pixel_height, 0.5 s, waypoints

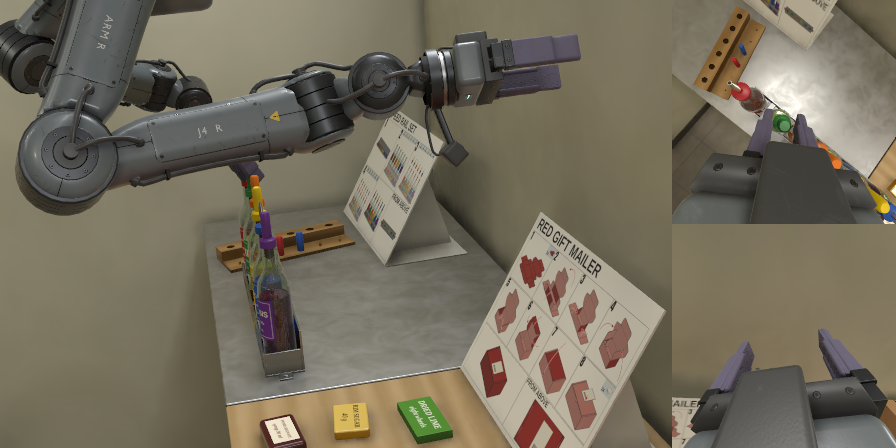R 238 206 1114, 100 -3 4, 2 -47 -88, 94. L -218 516 1878, 41 85 33, 64 0 -77, 32. Base. Camera 788, -3 32 95, 100 9 0

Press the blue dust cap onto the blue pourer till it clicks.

R557063582 L248155309 B500500500
